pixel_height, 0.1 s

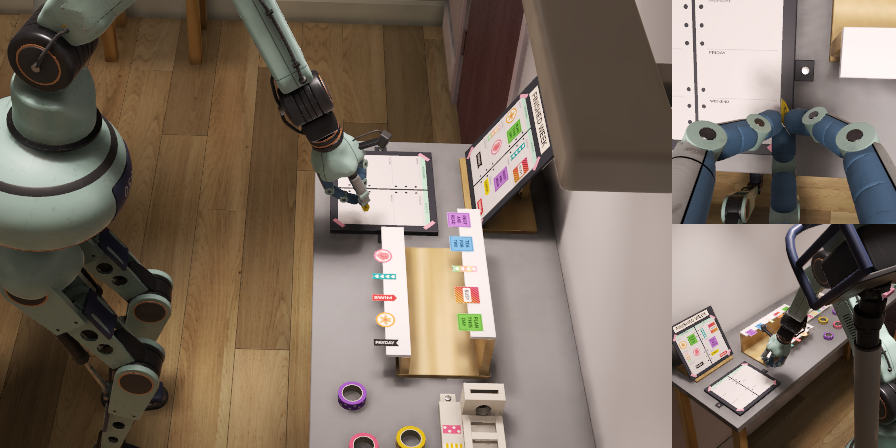R 90 1375 1459, 39 92 6, -43 24 -87, 2, tips 0 -9 146, 8 4 147, -7 4 146. Base. Camera 1467, 3 70 71, 100 -4 0

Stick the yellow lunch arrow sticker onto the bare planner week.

R357194089501507506498t500501500i496498498m502499499 B500500500
